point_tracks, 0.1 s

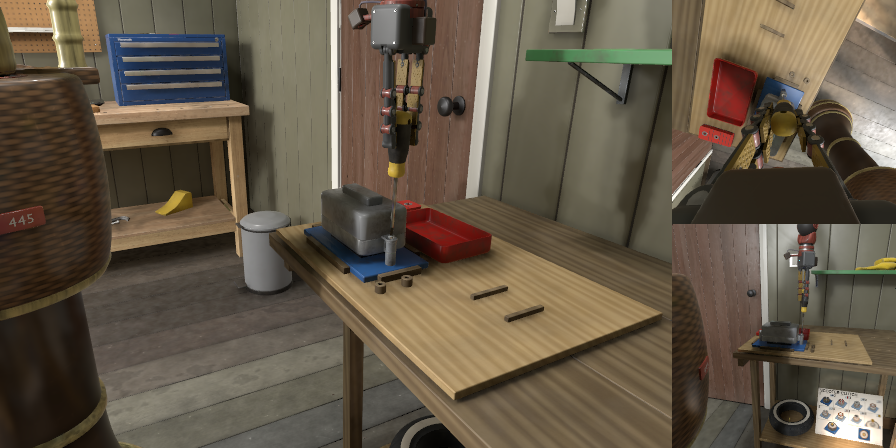R 95 -141 749, 0 94 35, -63 27 -73, 31. Base. Camera 377, 0 -94 -34
0: (400.1, 49.2, 0.707)
1: (404.9, 129.7, 0.767)
2: (387.3, 134.0, 0.730)
base: (0.000, 0.000, 0.000)

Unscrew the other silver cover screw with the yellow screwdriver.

0: (398.7, 48.6, 0.707)
1: (406.8, 130.4, 0.756)
2: (383.1, 132.2, 0.741)
